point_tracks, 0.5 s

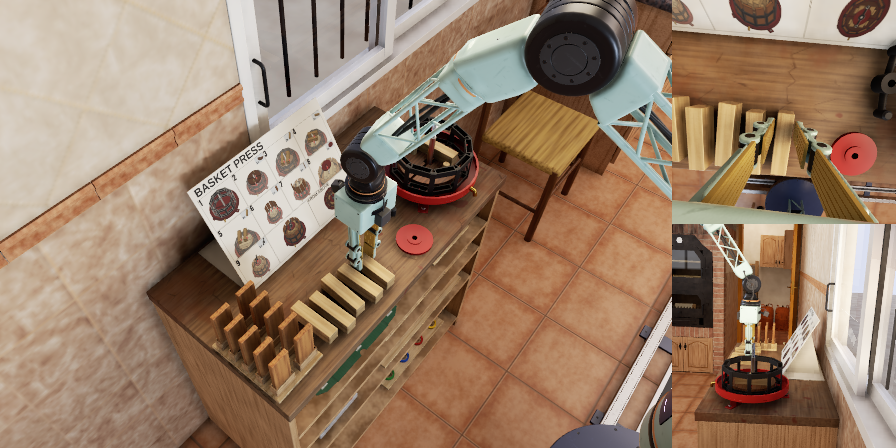R 66 75 1401, 1 63 78, 69 -57 45, 36. Camera 2051, -1 -62 -78
0: (363.4, 222.7, 1.308)
1: (354.3, 260.4, 1.389)
2: (369.6, 246.8, 1.414)

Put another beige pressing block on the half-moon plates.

0: (363.5, 222.3, 1.306)
1: (359.4, 255.6, 1.395)
2: (364.9, 250.7, 1.404)
